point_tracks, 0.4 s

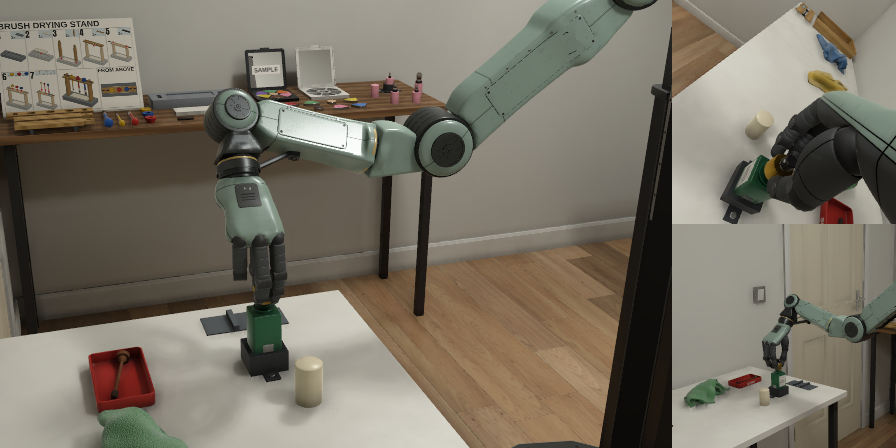R -109 94 1263, -2 93 37, 29 36 -89, 21, tips 18 36 149, 31 76 150, 8 76 150, -13 49 75. Camera 685, 2 -93 -37
0: (260.7, 210.9, 1.219)
1: (259.0, 280.4, 1.282)
2: (264.9, 292.2, 1.245)
3: (0.018, 0.036, 0.149)
4: (0.031, 0.076, 0.150)
5: (0.008, 0.076, 0.150)
6: (-0.013, 0.049, 0.075)

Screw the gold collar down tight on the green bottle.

0: (261.7, 211.5, 1.218)
1: (266.2, 283.2, 1.274)
2: (259.0, 290.4, 1.251)
3: (0.022, 0.055, 0.143)
4: (0.029, 0.067, 0.147)
5: (0.008, 0.068, 0.147)
6: (-0.013, 0.050, 0.071)
